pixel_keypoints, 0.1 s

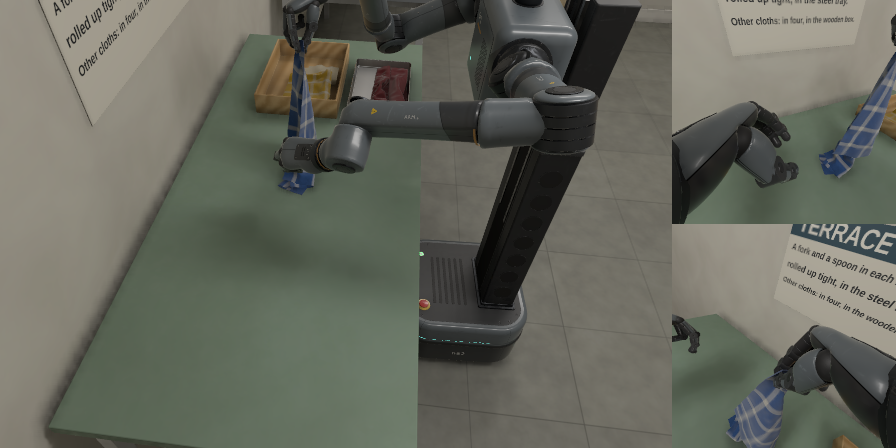R -85 -421 1178, -8 90 43, -97 4 -25, 0, tips 17 38 125, 24 53 125, 6 49 125, -14 43 56. L -73 -142 1098, 2 14 99, 98 20 -5, 35, tips 17 -21 123, 26 -72 124, 6 -72 125, -13 -41 67. Base. Camera 963, 1 -68 -73

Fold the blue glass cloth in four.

R467144497467225491459224491t503525490i499488495m500489494r500500500 L461389517479412516455405516t500500500i500500501m500500499r500500500 B500500500
